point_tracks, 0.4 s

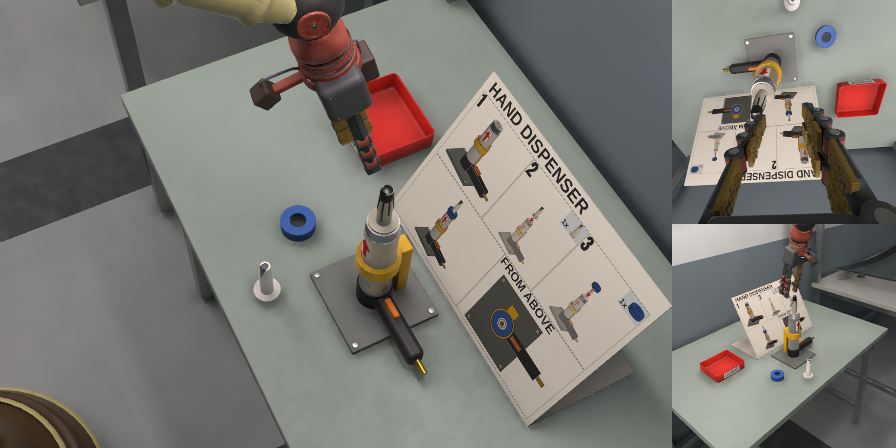R 32 -100 1146, 23 45 86, -36 -78 50, 46. Camera 2041, 2 -52 -86
0: (338.7, 88.0, 1.042)
1: (370.6, 162.9, 1.129)
2: (350.7, 124.0, 1.163)

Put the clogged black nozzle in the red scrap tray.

0: (359.5, 149.7, 1.085)
1: (389.9, 217.1, 1.171)
2: (376.4, 175.5, 1.204)
